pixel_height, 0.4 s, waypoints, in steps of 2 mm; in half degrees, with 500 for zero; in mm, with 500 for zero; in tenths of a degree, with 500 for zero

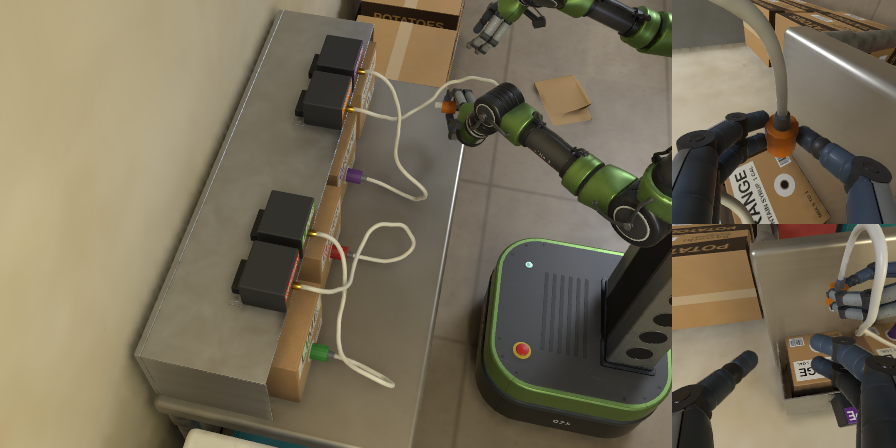R 312 1065 1219, -51 86 3, -20 -8 -98, 48, tips 0 -33 145, 12 32 146, -12 32 146. L 262 1187 1119, -21 49 85, -12 85 -52, 22, tips 0 18 144, 12 -22 147, -12 -21 146. Base. Camera 2000, 0 83 56, 100 0 0

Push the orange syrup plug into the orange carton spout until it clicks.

R480028469509501499501t500500500i500500500m500500500 L403104397501504501485t500473486i500526489m500524491 B500500500
